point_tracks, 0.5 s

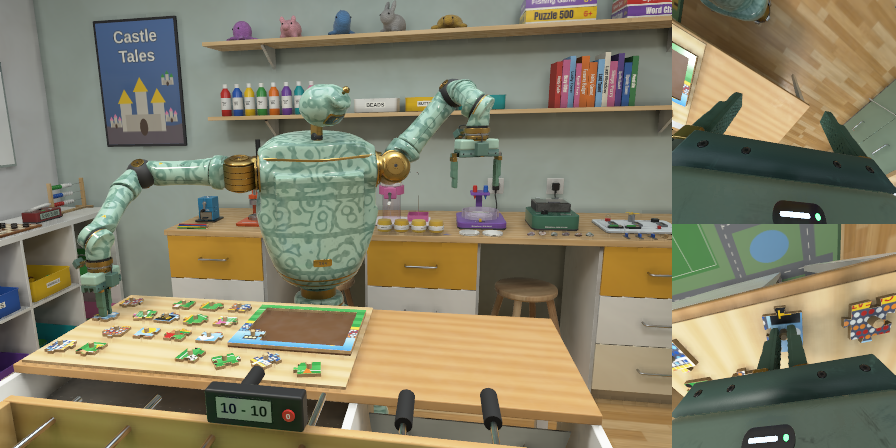R -651 246 1427, 3 98 20, 19 -20 96, 11. L 390 -116 1417, 2 98 21, 99 -5 14, 110. Base. Camera 555, -2 -98 -21
0: (99.3, 269.3, 1.403)
1: (100.9, 312.1, 1.412)
2: (107.8, 308.1, 1.442)
10: (475.7, 138.4, 1.391)
11: (496.1, 180.7, 1.426)
12: (452.0, 182.7, 1.408)
base: (0.000, 0.000, 0.000)

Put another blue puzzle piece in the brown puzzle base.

0: (99.6, 262.7, 1.397)
1: (102.5, 305.1, 1.411)
2: (106.9, 302.5, 1.431)
10: (475.7, 138.4, 1.391)
11: (496.1, 180.8, 1.426)
12: (452.0, 182.7, 1.407)
